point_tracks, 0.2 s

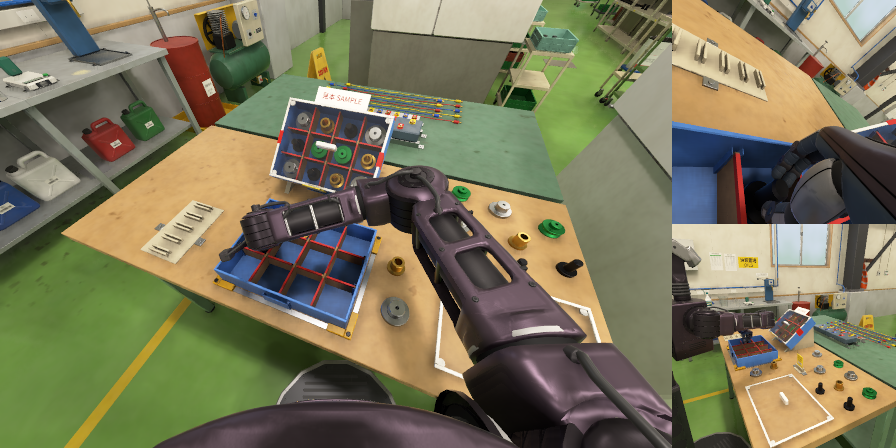R -195 37 583, -5 54 84, -47 -75 46, 20, tips 13 22 104, 20 55 105, 5 55 105, -8 34 48, -19 34 43. Base. Head 0 52. Camera 529, 0 -62 -79
0: (247.4, 209.8, 0.483)
1: (262.7, 243.2, 0.574)
2: (257.8, 231.1, 0.593)
3: (0.013, 0.022, 0.104)
4: (0.020, 0.055, 0.105)
5: (0.005, 0.055, 0.105)
6: (-0.008, 0.034, 0.048)
7: (-0.019, 0.034, 0.043)
base: (0.000, 0.000, 0.000)
head: (0.000, 0.907)

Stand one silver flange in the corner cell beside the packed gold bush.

0: (247.3, 209.8, 0.482)
1: (262.8, 243.5, 0.573)
2: (257.6, 230.9, 0.593)
5: (0.005, 0.057, 0.105)
6: (-0.008, 0.034, 0.053)
7: (-0.018, 0.033, 0.046)
head: (0.000, 0.905)
